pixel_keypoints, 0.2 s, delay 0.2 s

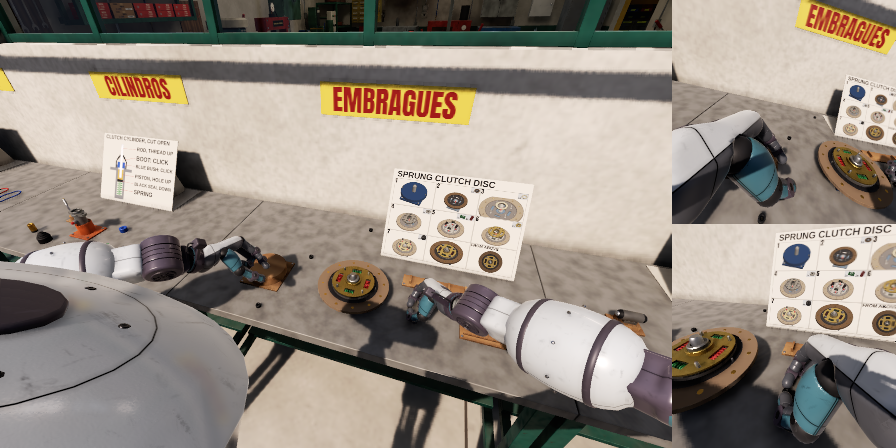R 209 245 872, -49 62 61, 30 -53 79, 1, tips 25 42 133, 27 72 135, 9 55 83. L -206 128 846, 72 59 37, -5 57 -82, 15, tips 22 -33 153, 23 -83 155, 8 -55 92. Base. Camera 704, -2 -82 -57

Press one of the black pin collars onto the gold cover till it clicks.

R601594497571628501572623494t500503499i501496499m500501496 L388531501423572505426562497t500500500i500500500m500500500 B500500500
